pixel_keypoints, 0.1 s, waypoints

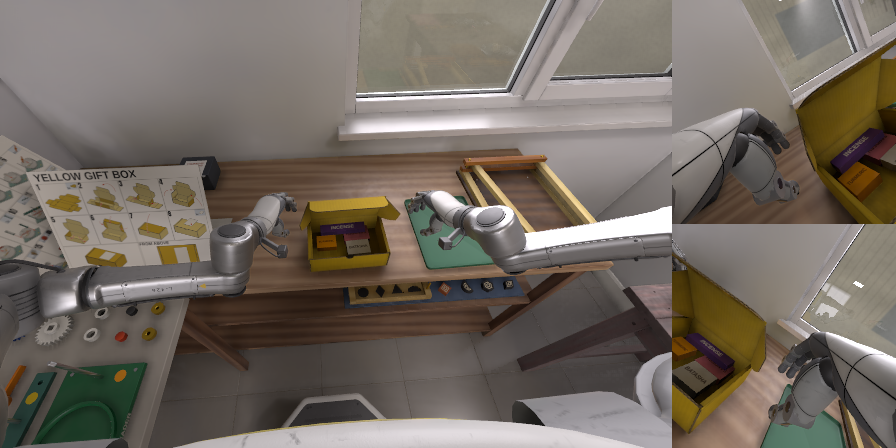R 223 -10 719, -18 36 92, -26 -91 31, 49, tips 13 18 134, 25 83 135, 7 84 135, -11 84 131. L -129 -11 726, 20 24 95, -12 97 -22, 50, tips 13 -18 134, 25 -84 135, 6 -84 135, -11 -85 131. Base. Camera 701, 0 -63 -78

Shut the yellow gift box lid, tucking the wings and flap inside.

R603444540583491537574453533t500500500i500500500m500500500r500500500 L436463506453501506456468504t500500500i500500500m500500500r500500500 B500500500
